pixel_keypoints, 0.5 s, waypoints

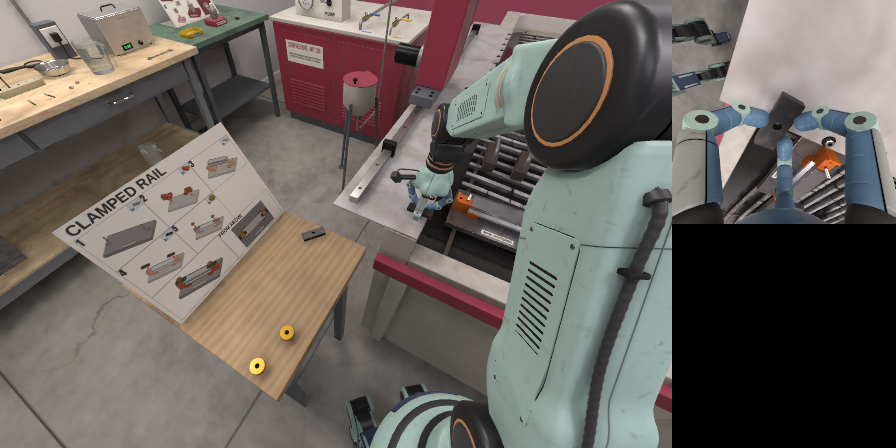R 229 -39 708, -1 61 79, 51 -68 53, 28, tips 0 -26 133, 17 11 132, -17 11 132. Base. Head -12 52. Camera 1512, 0 -62 -79

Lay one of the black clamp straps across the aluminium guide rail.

R634404556614460555618449543t500507496i500495498m500495499 B500500500 E500499
